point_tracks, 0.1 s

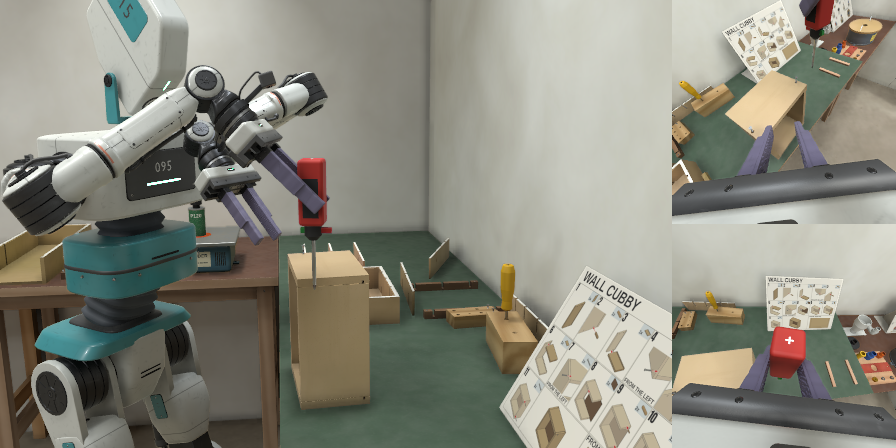R -30 -38 1094, 71 70 4, -13 19 -97, 42. L -139 22 1325, 57 77 -28, -62 18 -76, 40. Base. Camera 577, -2 -98 -20
0: (263.7, 148.4, 1.089)
1: (319.4, 197.1, 1.124)
2: (313.5, 203.1, 1.064)
10: (232.8, 187.9, 1.359)
11: (253.8, 236.8, 1.302)
12: (275.1, 231.0, 1.348)
base: (0.000, 0.000, 0.000)

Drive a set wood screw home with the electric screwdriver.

0: (264.0, 135.1, 1.114)
1: (316.5, 184.1, 1.137)
2: (315.6, 185.8, 1.116)
10: (229.4, 193.0, 1.357)
11: (255.1, 240.8, 1.304)
12: (273.9, 234.6, 1.354)
